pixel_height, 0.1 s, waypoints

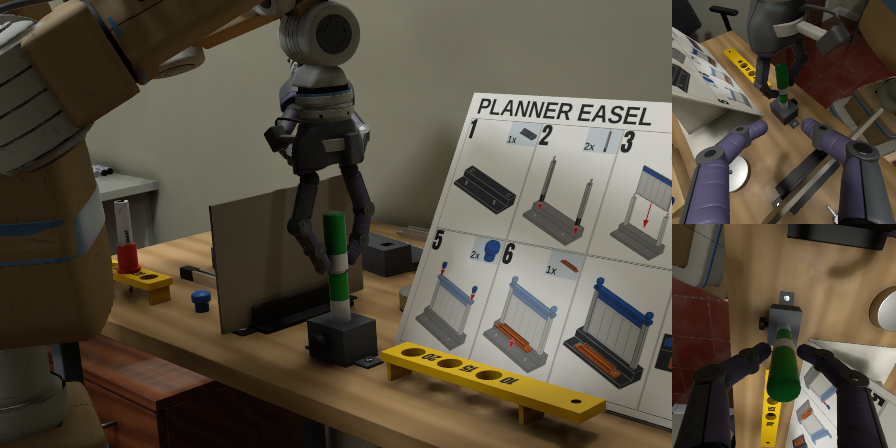R -21 301 1136, 1 100 -1, 70 0 71, 26, tips 0 -21 146, 0 21 146. L -29 222 1264, 4 60 -80, -100 0 -5, 34, tips 0 26 146, 0 -25 147. Base. Camera 416, -2 23 97, 100 7 0

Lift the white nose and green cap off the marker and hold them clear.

R335254115500498500493t500504500i500497500 L323162193499500500500t500500500i500500500 B500500500
